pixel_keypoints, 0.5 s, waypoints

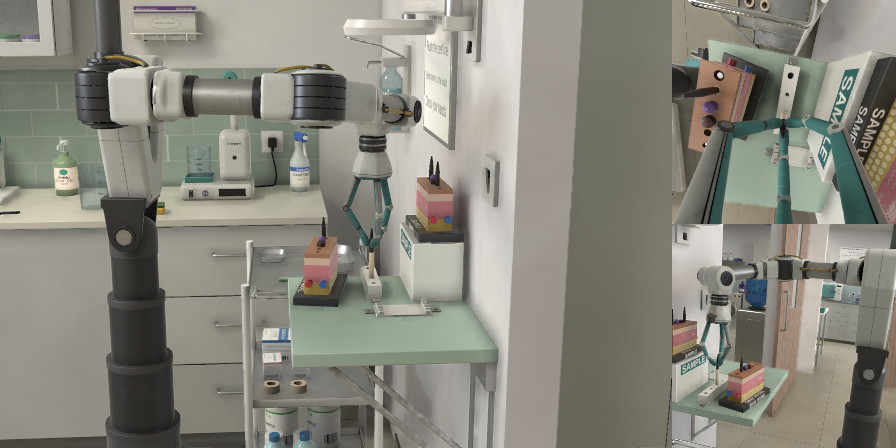R 79 39 1971, 0 97 23, 96 6 -27, 5, tips 0 -10 198, 7 4 199, -8 5 199. Base. Camera 611, 0 -97 -23

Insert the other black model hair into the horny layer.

R492384471488466471496467472t500508497i488494494m512494495 B500500500
